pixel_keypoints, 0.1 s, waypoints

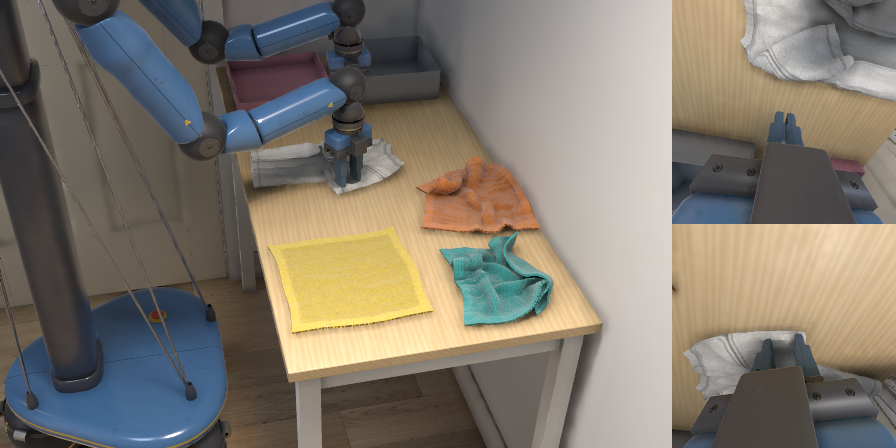R 26 -103 1916, 0 81 59, -80 36 -48, 30. L 29 -292 2062, 1 80 60, -98 13 -16, 4. Base. Camera 1093, 0 -80 -60

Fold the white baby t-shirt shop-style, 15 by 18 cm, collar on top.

R511364505 L511244500504315500517313500 B500500500
